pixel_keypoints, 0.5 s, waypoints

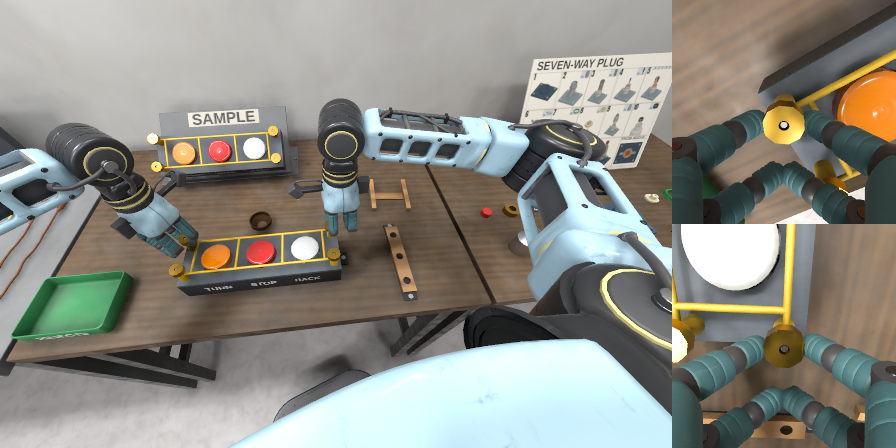R 6 -1 535, 0 60 80, -17 -79 59, 19, tips 18 -17 130, 19 18 131, -19 5 127, -19 -7 127. L -318 42 503, 0 60 80, 92 32 -24, 19, tips 19 18 131, 19 -18 131, -19 -6 127, -19 6 127. Base. Camera 524, 0 -59 -80

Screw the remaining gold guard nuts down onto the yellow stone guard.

R501445482498511495503499476t500501500i500498499m500500500r500500500 L302465513340531507339517514t500499500i500502499m500500500r500500500 B500500500
